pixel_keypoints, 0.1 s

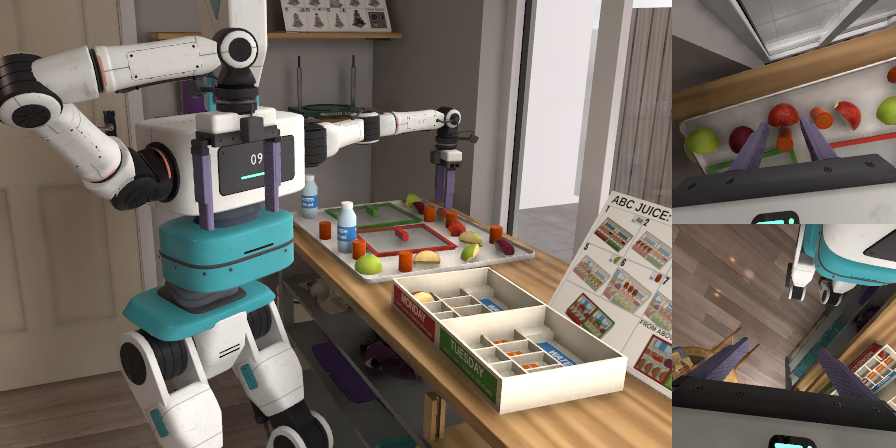R -155 -19 1076, 0 96 29, 66 -22 72, 128. L 333 -70 2043, 0 96 30, 25 29 -92, 58. Base. Camera 1394, 0 -96 -29

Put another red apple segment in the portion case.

L608412502612476498600463506 B500500500
